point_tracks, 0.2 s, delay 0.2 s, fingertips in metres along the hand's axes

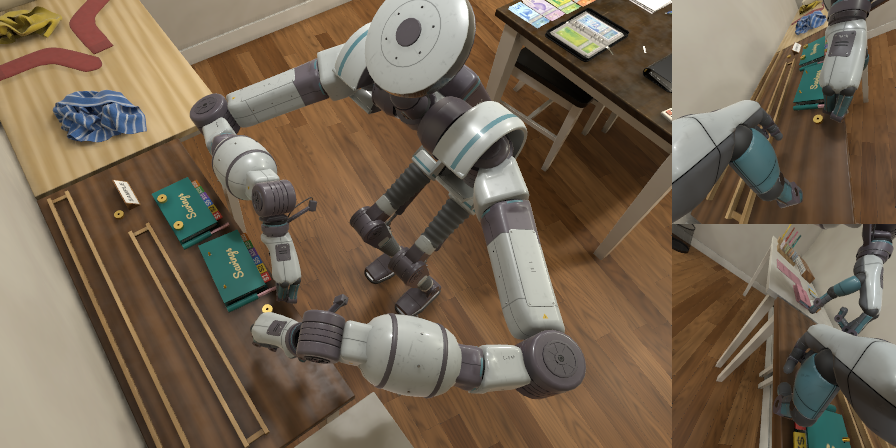R -132 165 1329, -15 62 77, 24 78 -58, 8, tips 24 38 134, 27 78 136, 9 55 93. L -127 275 1173, -1 56 83, 92 33 -21, 61, tips 21 -2 153, 22 -112 155, 9 -54 93. Camera 1218, 1 -55 -83
0: (287.2, 261.3, 1.237)
1: (282.3, 283.1, 1.337)
2: (284.3, 292.6, 1.321)
3 thumb: (0.024, 0.038, 0.134)
4 index: (0.027, 0.078, 0.136)
5 middle: (0.009, 0.055, 0.093)
10: (273.8, 324.1, 1.074)
11: (294.8, 352.1, 1.165)
12: (262.7, 338.5, 1.182)
13 thumb: (0.021, -0.002, 0.153)
14 index: (0.022, -0.112, 0.155)
15 middle: (0.009, -0.054, 0.093)

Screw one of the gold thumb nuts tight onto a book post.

0: (260.1, 244.0, 1.213)
1: (270.9, 265.6, 1.318)
2: (271.1, 275.3, 1.301)
4 index: (0.027, 0.078, 0.135)
5 middle: (0.009, 0.055, 0.092)
10: (270.9, 312.7, 1.090)
11: (287.8, 336.6, 1.187)
12: (263.2, 332.3, 1.192)
13 thumb: (0.023, -0.020, 0.141)
14 index: (0.023, -0.097, 0.142)
15 middle: (0.009, -0.055, 0.093)
